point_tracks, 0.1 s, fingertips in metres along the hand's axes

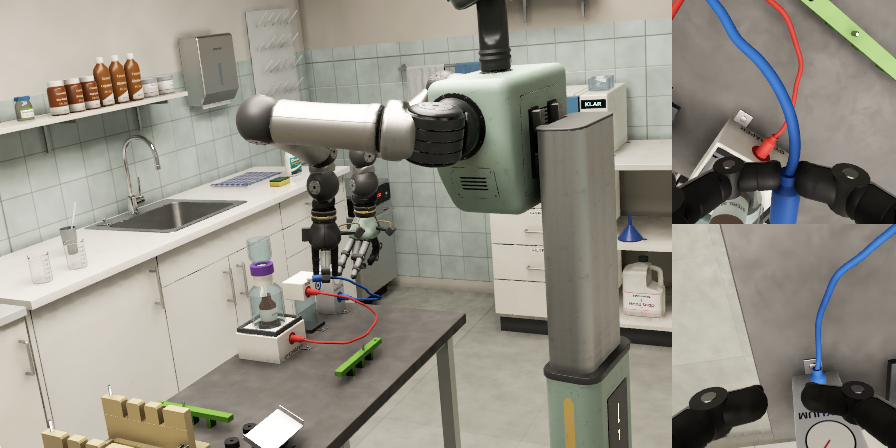R 85 116 2248, 5 96 28, -56 26 -79, 18, tips 0 -19 129, 23 102 129, 0 17 131, -23 102 129. L -24 136 1967, 3 97 23, 3 23 -97, 4, tips 0 14 128, 23 -78 146, 0 -8 130, -23 -78 145. Base. Camera 792, -11 -96 -24
0: (364.5, 223.2, 2.214)
1: (369.8, 263.3, 2.263)
2: (362.3, 267.5, 2.233)
3 thumb: (0.000, -0.019, 0.129)
4 index: (0.023, 0.102, 0.129)
5 middle: (0.000, 0.017, 0.131)
6 ring: (-0.023, 0.102, 0.129)
10: (323.4, 231.1, 1.940)
11: (325.1, 281.4, 1.956)
12: (324.9, 278.4, 1.979)
13 thumb: (0.000, 0.014, 0.128)
14 index: (0.023, -0.078, 0.146)
15 middle: (0.000, -0.008, 0.130)
16 ring: (-0.023, -0.078, 0.145)
base: (0.000, 0.000, 0.000)

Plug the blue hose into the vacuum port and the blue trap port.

0: (377.1, 208.9, 2.221)
1: (382.5, 249.1, 2.270)
2: (374.7, 253.0, 2.241)
4 index: (0.023, 0.103, 0.129)
10: (333.1, 232.5, 1.985)
11: (333.8, 281.6, 2.000)
12: (334.5, 279.3, 2.020)
13 thumb: (0.000, 0.002, 0.122)
15 middle: (0.000, 0.010, 0.119)
